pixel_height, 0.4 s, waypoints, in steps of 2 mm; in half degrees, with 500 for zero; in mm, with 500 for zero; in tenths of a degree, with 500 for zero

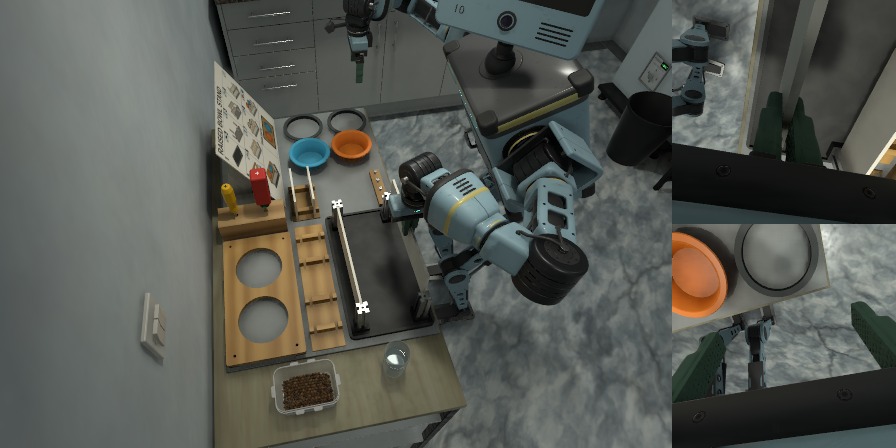R 52 804 1207, -1 100 0, -11 0 99, 110. L 166 863 606, 0 100 0, -98 0 -18, 6. Base. Camera 1858, -1 81 59, 100 2 0

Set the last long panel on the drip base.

R355067527 L405239474500500500494
